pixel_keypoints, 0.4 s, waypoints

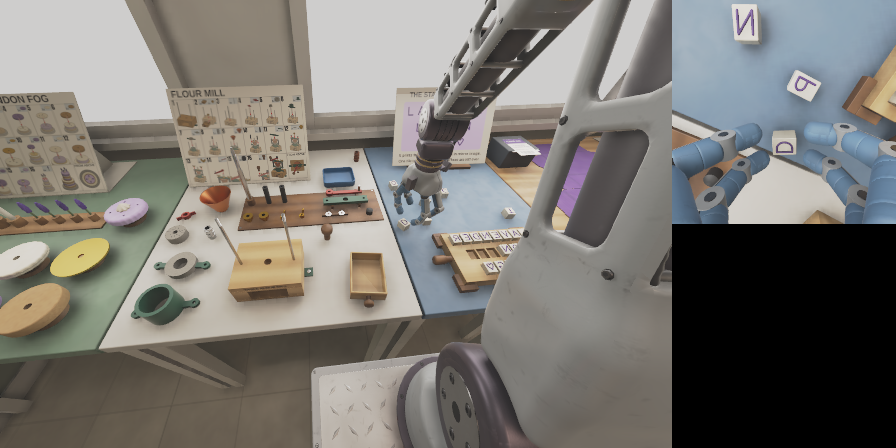R 212 -33 627, 0 68 73, 56 61 -57, 33, tips 18 -25 131, 18 24 131, -18 26 147, -18 -22 147. Base. Camera 489, 0 -68 -73

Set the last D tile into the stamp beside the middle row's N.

R584434516564476517580495511i500501500m500500501r500501499 B500499500
